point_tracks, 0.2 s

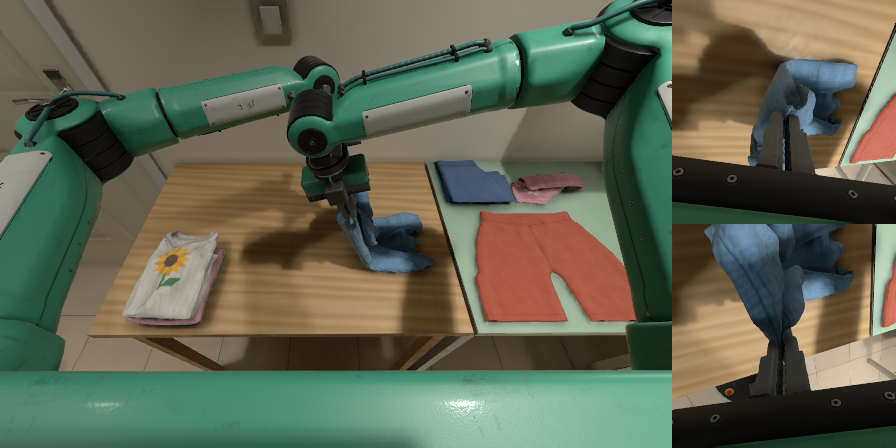R 26 -25 550, 28 56 78, 96 -17 -22, 4. L 20 -132 650, 27 61 75, 96 -14 -23, 4. Base. Head 0 53. Camera 660, 0 -60 -80
0: (330.8, 167.6, 0.456)
1: (342.4, 211.6, 0.552)
2: (354.1, 209.5, 0.547)
10: (328.7, 123.3, 0.561)
11: (348.2, 166.7, 0.648)
12: (338.6, 168.6, 0.653)
base: (0.000, 0.000, 0.000)
head: (-0.001, 0.921)

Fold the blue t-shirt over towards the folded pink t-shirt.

0: (318.6, 176.6, 0.473)
1: (333.1, 217.5, 0.569)
2: (342.4, 215.9, 0.564)
10: (318.3, 132.2, 0.578)
11: (338.9, 173.2, 0.665)
12: (330.2, 174.9, 0.670)
head: (-0.003, 0.921)
